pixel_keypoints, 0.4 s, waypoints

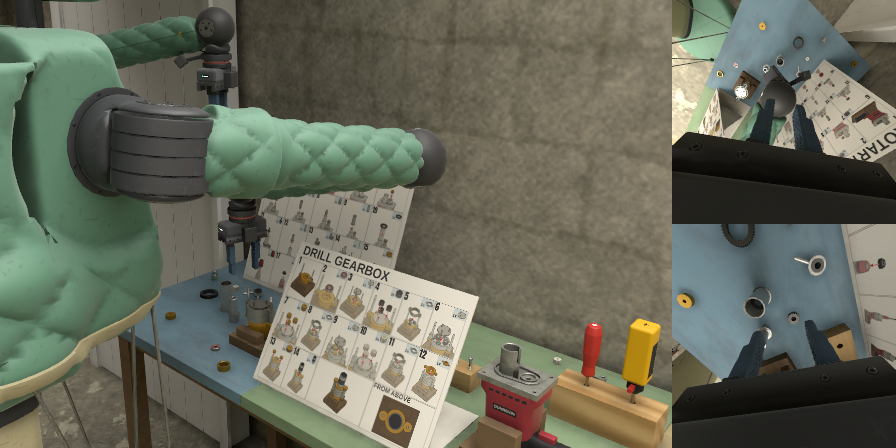R -228 105 1706, -1 95 31, 82 -17 54, 52. L -273 -242 1610, -1 95 32, 31 -30 90, 25. Base. Camera 762, 1 -95 -32

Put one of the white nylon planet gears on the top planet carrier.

R398496575390566569407554578 L381266500387342500378346500 B500500500
